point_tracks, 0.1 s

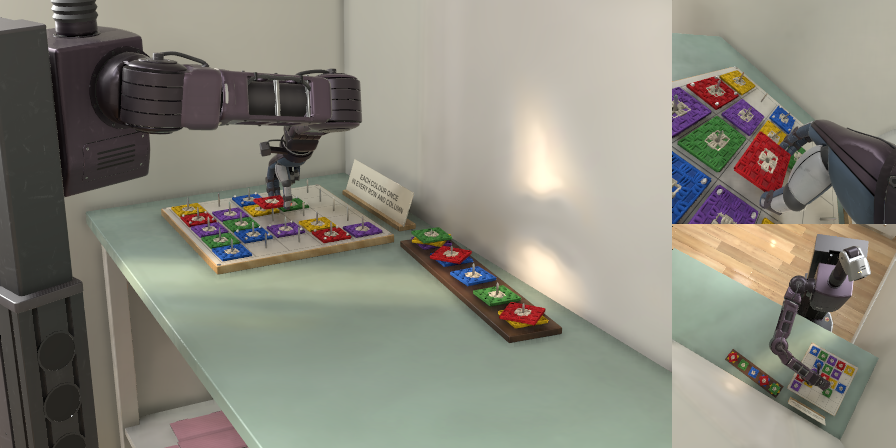R -109 -50 2067, -2 94 33, -39 -31 86, 55, tips 12 6 104, 20 73 105, 5 74 105, -8 35 49, -18 35 45. Base. Camera 717, -1 -94 -34
0: (279.6, 138.3, 2.027)
1: (286.3, 203.2, 2.035)
2: (273.1, 192.2, 2.099)
3: (0.012, 0.006, 0.104)
4: (0.020, 0.073, 0.105)
5: (0.005, 0.074, 0.105)
6: (-0.008, 0.035, 0.049)
7: (-0.018, 0.035, 0.045)
base: (0.000, 0.000, 0.000)

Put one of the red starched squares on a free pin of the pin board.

0: (281.6, 138.9, 2.030)
1: (285.0, 202.7, 2.042)
2: (274.3, 193.8, 2.094)
3: (0.013, 0.012, 0.104)
4: (0.020, 0.069, 0.105)
5: (0.005, 0.070, 0.105)
6: (-0.009, 0.035, 0.049)
